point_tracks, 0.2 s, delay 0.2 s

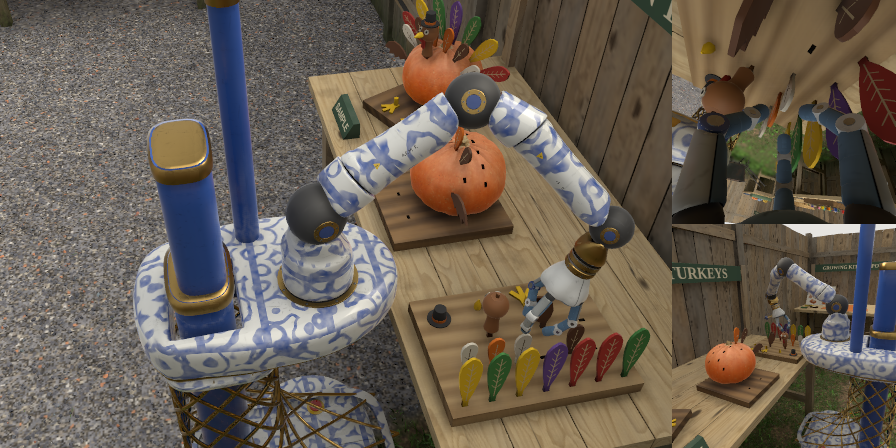R 383 189 1388, -37 73 57, 21 66 -72, 40, tips 0 -28 146, 24 14 146, -24 14 147. Base. Camera 1230, 0 -73 -68
0: (568.4, 278.5, 1.320)
1: (527.6, 309.8, 1.409)
2: (540.1, 333.3, 1.367)
3: (0.000, -0.028, 0.146)
4: (0.024, 0.014, 0.146)
5: (-0.024, 0.014, 0.147)
base: (0.000, 0.000, 0.000)

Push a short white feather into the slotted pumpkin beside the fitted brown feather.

0: (567.0, 282.8, 1.322)
1: (526.8, 314.2, 1.411)
2: (539.2, 337.5, 1.369)
4: (0.023, 0.014, 0.147)
